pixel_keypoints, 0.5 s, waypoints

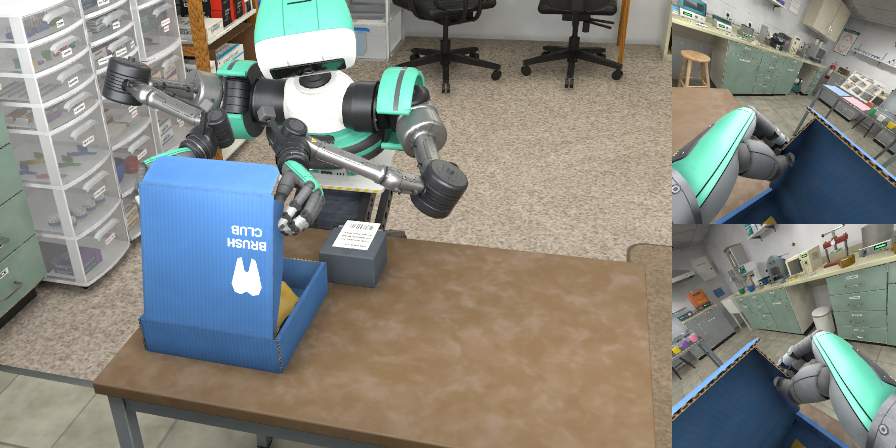R -332 -36 1446, 2 84 -53, -100 -2 -7, 0, tips 15 42 124, 22 58 126, 5 54 125, -13 49 120, -28 51 109. L -97 -4 1376, -44 80 -41, -80 -14 58, 0, tips 16 -41 124, 21 -57 127, 4 -53 126, -12 -47 120, -27 -49 109. Base. Camera 926, -5 -87 -49

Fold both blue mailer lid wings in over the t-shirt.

R336401523336474520322472519t498517492i499487495m500490495r500500500l500501500 L480428527442499525452502522t497483492i498522492m501504498r500500500l500500500 B500500500
